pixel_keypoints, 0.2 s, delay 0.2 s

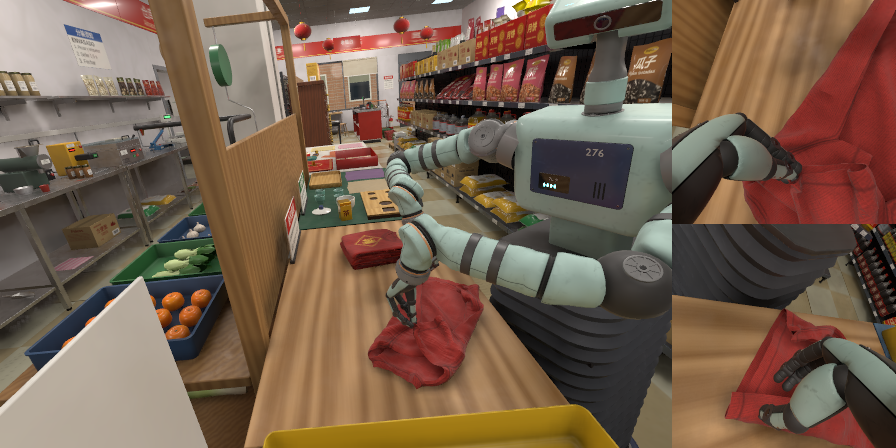R 242 107 886, -9 83 55, 65 47 -60, 27, tips 13 20 104, 18 59 105, 3 59 105. L 163 202 677, 39 91 15, 72 -20 -66, 0, tips 10 -38 105, 18 -38 104, 2 -40 107. Base. Camera 1333, -10 -92 -37

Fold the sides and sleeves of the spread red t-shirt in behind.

R596503500578548503593564497t500500500i500500500m500501500 L546569524572642521564642521t505478490i498512495m503509495 B500500500
